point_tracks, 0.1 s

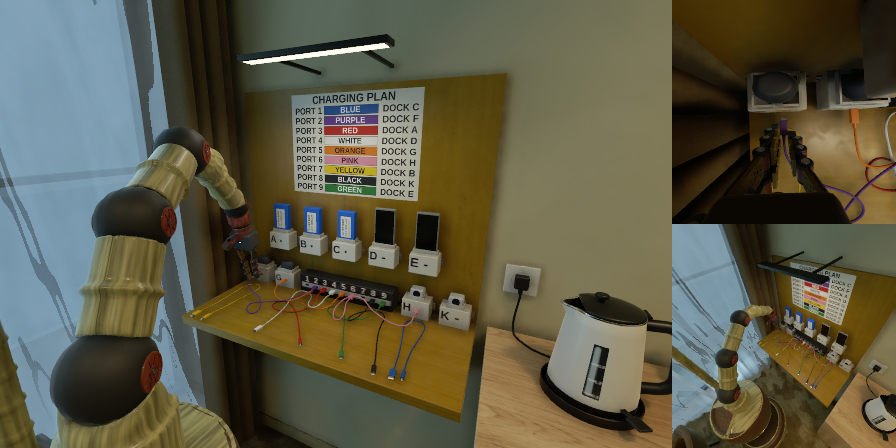R -309 186 1231, 10 89 44, 89 11 -43, 11. Base. Camera 552, 0 -97 -26
0: (245.4, 245.0, 1.177)
1: (249.3, 271.8, 1.237)
2: (255.8, 273.2, 1.224)
base: (0.000, 0.000, 0.000)

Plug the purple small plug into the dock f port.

0: (246.9, 244.5, 1.183)
1: (251.2, 271.9, 1.238)
2: (255.4, 272.8, 1.230)
